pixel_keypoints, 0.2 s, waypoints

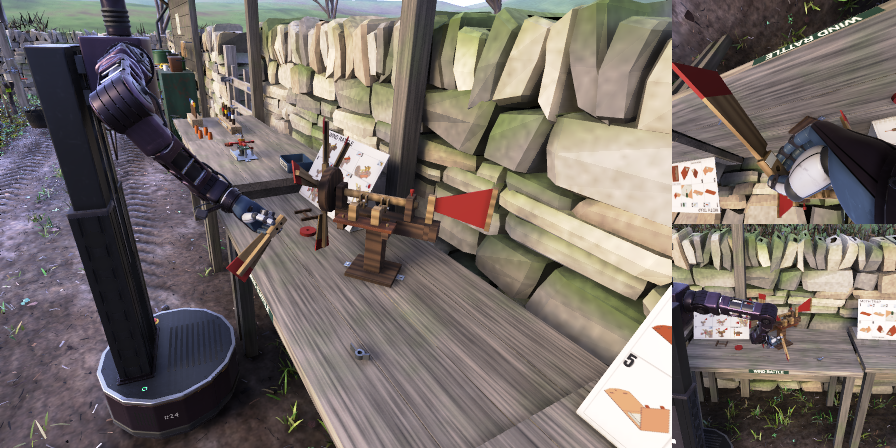R -148 5 896, 84 17 -52, 32 62 72, 12, tips 13 26 104, 19 51 105, 4 50 105, -9 36 47, -18 35 43. Base. Camera 617, 3 -90 -44

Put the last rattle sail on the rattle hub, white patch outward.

R403490500436498505440506495t502524490i499487495m500489494r500500500l500500500 B493528500
